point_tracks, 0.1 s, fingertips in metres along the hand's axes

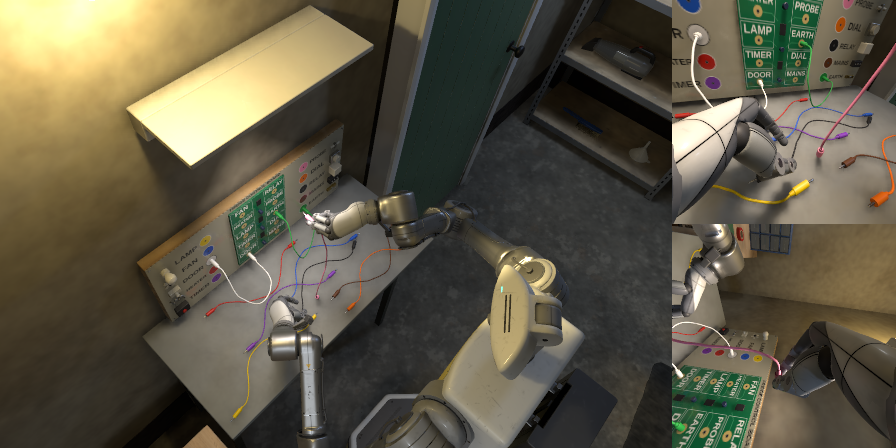R -58 -7 1322, -77 -17 62, -60 53 -60, 0, tips 16 38 135, 17 60 137, 7 48 68, -12 46 60. L -113 254 1549, 43 8 90, 66 65 -38, 12, tips 15 -31 135, 16 -71 135, 7 -47 80, -11 -44 71. Base. Camera 1492, 6 -55 -83
0: (348.8, 228.4, 1.248)
1: (315.2, 218.3, 1.328)
2: (310.4, 222.3, 1.316)
3 thumb: (0.016, 0.038, 0.135)
4 index: (0.017, 0.060, 0.137)
5 middle: (0.007, 0.048, 0.068)
6 ring: (-0.012, 0.046, 0.060)
10: (277.3, 308.7, 1.442)
11: (301.6, 309.6, 1.543)
12: (294.9, 302.1, 1.555)
13 thumb: (0.015, -0.031, 0.135)
14 index: (0.016, -0.071, 0.135)
15 middle: (0.007, -0.047, 0.080)
16 ring: (-0.011, -0.044, 0.071)
base: (0.000, 0.000, 0.000)

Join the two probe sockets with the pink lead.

0: (348.7, 228.5, 1.248)
1: (315.1, 218.3, 1.328)
2: (310.3, 222.3, 1.316)
3 thumb: (0.020, 0.052, 0.131)
4 index: (0.019, 0.048, 0.133)
10: (283.9, 309.2, 1.458)
11: (306.8, 307.2, 1.563)
12: (300.1, 299.4, 1.572)
13 thumb: (0.016, -0.030, 0.135)
14 index: (0.017, -0.071, 0.135)
16 ring: (-0.011, -0.044, 0.072)
